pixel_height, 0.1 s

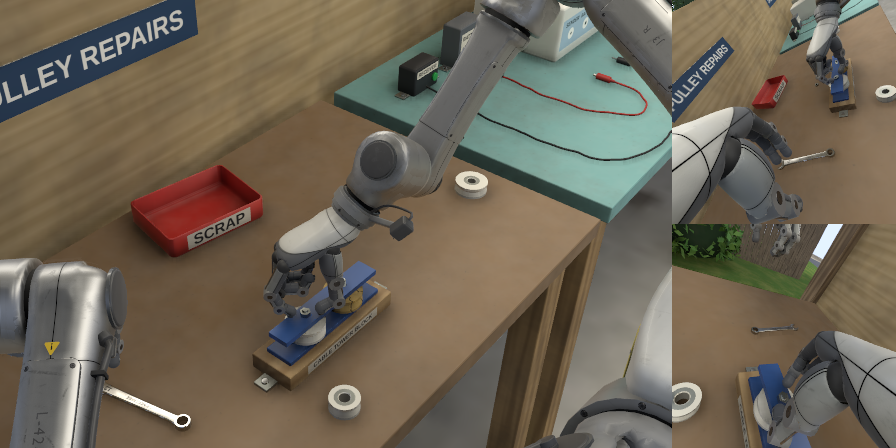R -34 788 818, -2 99 -15, -98 -5 -18, 12, tips 16 30 122, 18 71 124, 7 47 80, -11 44 71. L -250 680 605, 0 100 0, -8 0 -100, 47, tips 13 -19 134, 26 -82 135, 6 -82 135, -11 -44 71. Base. Camera 861, 0 61 79, 100 -1 0

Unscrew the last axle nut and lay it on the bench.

R305311074501506501501t500500500i501500500m500500500r500500500 L094377181500500500499t500499499m500500500r500500500 B500500500
